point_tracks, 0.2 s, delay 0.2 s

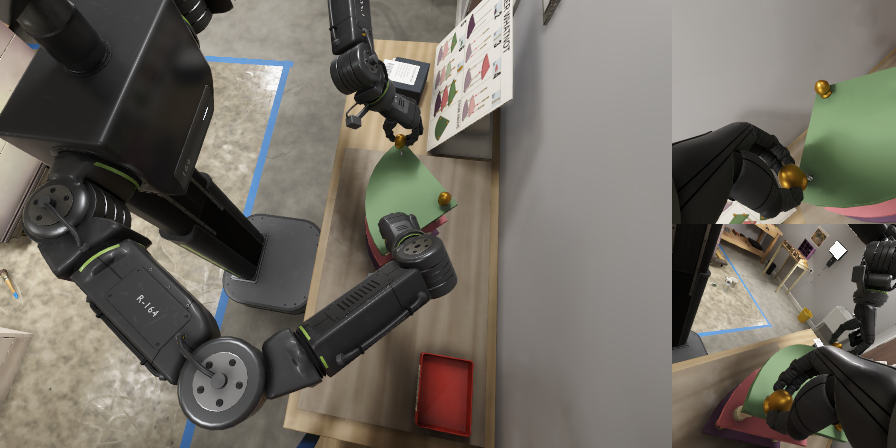R 108 36 680, 9 34 94, -24 -90 35, 20, tips 11 24 104, 20 55 105, 5 57 105, -9 36 47, -18 35 43. L 142 -187 753, 9 34 94, -98 -15 14, 19, tips 13 -23 104, 20 -56 105, 5 -54 105, -8 -35 47, -18 -35 43. Base. Camera 941, -8 -34 -94
0: (393.4, 220.0, 0.568)
1: (392.4, 250.3, 0.673)
2: (386.4, 231.9, 0.687)
3: (0.011, 0.024, 0.104)
4: (0.020, 0.055, 0.105)
5: (0.005, 0.057, 0.105)
6: (-0.009, 0.036, 0.047)
7: (-0.018, 0.035, 0.043)
10: (405.6, 101.0, 0.641)
11: (390.7, 136.7, 0.756)
12: (408.8, 138.6, 0.751)
13: (0.013, -0.023, 0.104)
14: (0.020, -0.056, 0.105)
15: (0.005, -0.054, 0.105)
16: (-0.008, -0.035, 0.047)
17: (-0.018, -0.035, 0.043)
base: (0.000, 0.000, 0.000)

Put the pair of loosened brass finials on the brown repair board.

0: (387.7, 272.0, 0.599)
1: (382.2, 289.2, 0.708)
2: (387.2, 278.5, 0.714)
3: (0.012, 0.034, 0.101)
4: (0.019, 0.051, 0.104)
5: (0.005, 0.053, 0.104)
10: (375.6, 97.8, 0.720)
11: (369.3, 130.1, 0.835)
12: (379.1, 132.6, 0.830)
13: (0.014, -0.034, 0.101)
14: (0.019, -0.049, 0.104)
15: (0.005, -0.051, 0.104)
16: (-0.008, -0.034, 0.048)
17: (-0.018, -0.035, 0.042)
